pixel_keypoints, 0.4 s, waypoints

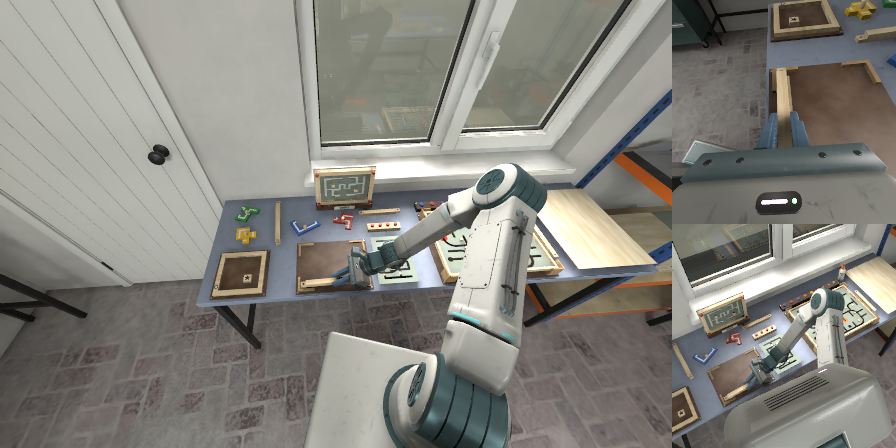R -1 192 860, -78 44 44, -8 -77 63, 17. Base. Camera 826, 0 -63 -78

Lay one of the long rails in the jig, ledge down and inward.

R526565508498587513497579501 B500500500
